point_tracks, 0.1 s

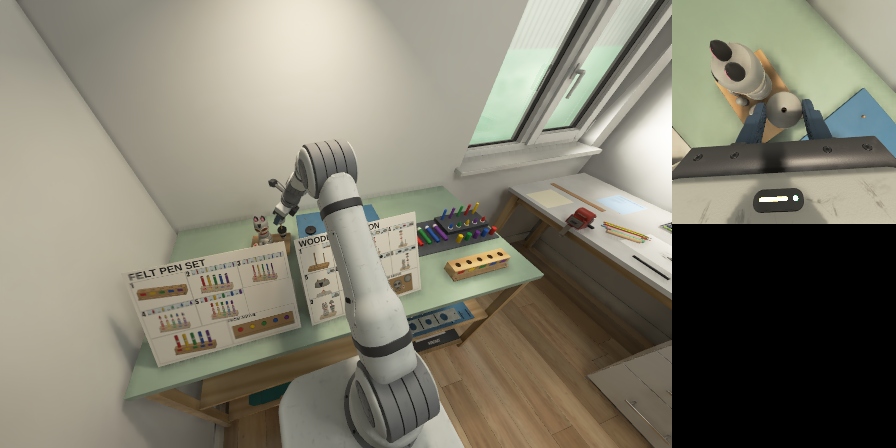R -234 -24 934, -46 50 73, 38 -63 68, 44. Base. Camera 755, 0 -73 -68
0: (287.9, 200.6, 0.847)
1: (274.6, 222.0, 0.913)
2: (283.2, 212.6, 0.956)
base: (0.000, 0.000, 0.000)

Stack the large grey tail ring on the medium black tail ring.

0: (288.2, 201.9, 0.851)
1: (275.5, 222.4, 0.919)
2: (282.9, 214.3, 0.957)
